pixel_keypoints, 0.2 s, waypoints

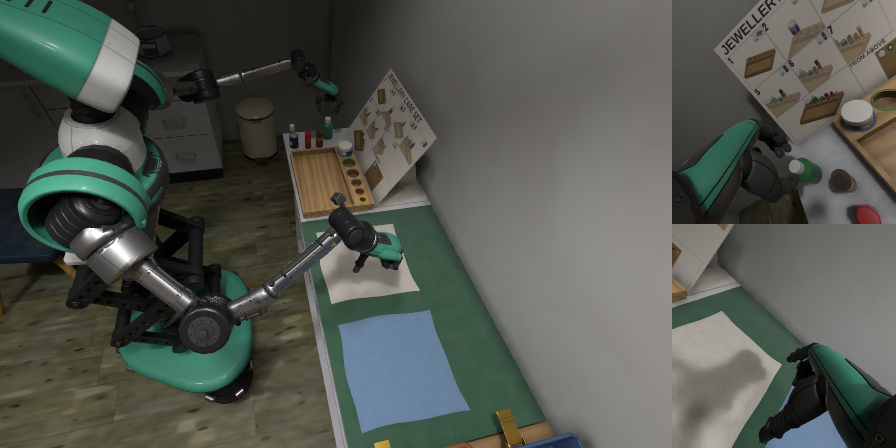R 107 97 884, -4 65 76, 94 -22 24, 72, tips 15 -12 123, 15 105 124, 6 44 75, -10 40 66, -22 39 60. L -30 -426 1345, -5 65 76, -97 14 -18, 32, tips 15 -23 124, 24 -70 125, 6 -70 125, -10 -40 66, -21 -39 59. Base. Camera 863, 5 -65 -76

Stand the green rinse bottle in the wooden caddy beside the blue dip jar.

R548511500525562501557551499t500500500i500500501m500500500r500500500l500500500 L492287500486333501497331499t500501500i499500499m500498500r500500500l500501500 B500500500
